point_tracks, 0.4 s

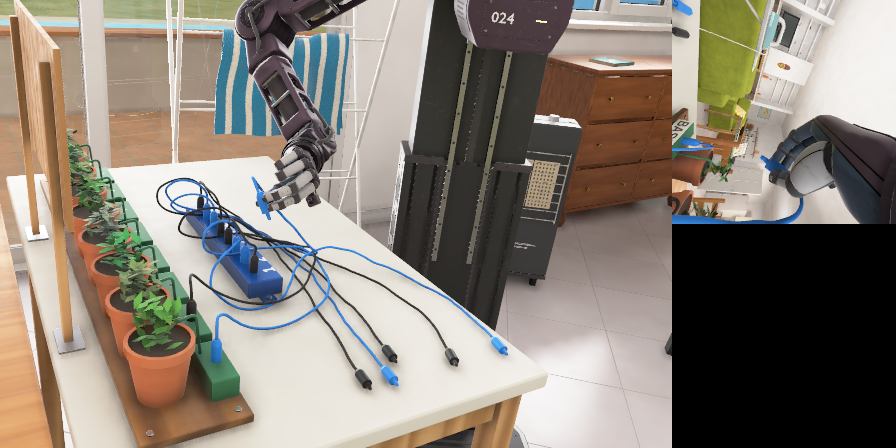R -93 -31 886, -68 48 -55, 62 0 -78, 7, tips 13 30 104, 20 50 104, 5 50 104, -8 36 47, -18 35 42. Base. Camera 536, 9 -91 -40
0: (327.2, 162.5, 0.951)
1: (261.4, 200.6, 0.897)
2: (272.2, 200.0, 0.875)
3: (0.013, 0.030, 0.104)
4: (0.020, 0.050, 0.104)
5: (0.005, 0.050, 0.104)
6: (-0.008, 0.036, 0.047)
7: (-0.018, 0.035, 0.042)
base: (0.000, 0.000, 0.000)

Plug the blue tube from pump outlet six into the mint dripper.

0: (262.9, 174.9, 0.983)
1: (196.1, 206.6, 0.917)
2: (204.6, 209.3, 0.904)
3: (0.015, 0.057, 0.091)
4: (0.018, 0.038, 0.100)
5: (0.004, 0.038, 0.098)
6: (-0.009, 0.035, 0.047)
7: (-0.018, 0.034, 0.043)
